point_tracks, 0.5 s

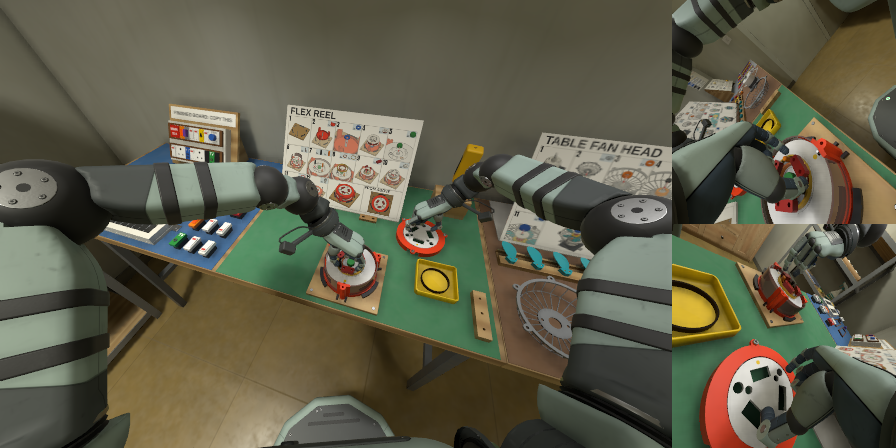R 247 19 650, -1 69 73, -100 2 -3, 36, tips 13 6 94, 13 72 96, 5 37 62, -8 34 55. L 25 95 513, 2 68 73, -96 -19 19, 23, tips 12 -15 104, 13 -64 105, 6 -37 54, -8 -35 47. Base. Camera 520, 0 -69 -72
0: (433.6, 197.9, 0.563)
1: (429.4, 229.4, 0.651)
2: (410.4, 229.8, 0.650)
3: (0.013, 0.006, 0.094)
4: (0.013, 0.072, 0.096)
5: (0.005, 0.037, 0.062)
6: (-0.008, 0.034, 0.055)
10: (347.3, 229.8, 0.425)
11: (337.0, 262.3, 0.518)
12: (355.2, 266.4, 0.509)
13: (0.012, -0.015, 0.104)
14: (0.013, -0.064, 0.105)
15: (0.006, -0.037, 0.054)
16: (-0.008, -0.035, 0.047)
base: (0.000, 0.000, 0.000)

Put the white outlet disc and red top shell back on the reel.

0: (433.2, 197.8, 0.563)
1: (429.2, 229.4, 0.651)
2: (410.0, 229.8, 0.649)
4: (0.013, 0.073, 0.094)
6: (-0.009, 0.034, 0.055)
10: (290.2, 203.3, 0.427)
11: (300.4, 241.6, 0.519)
12: (318.5, 239.5, 0.511)
13: (0.013, -0.015, 0.104)
15: (0.006, -0.037, 0.061)
16: (-0.008, -0.033, 0.055)
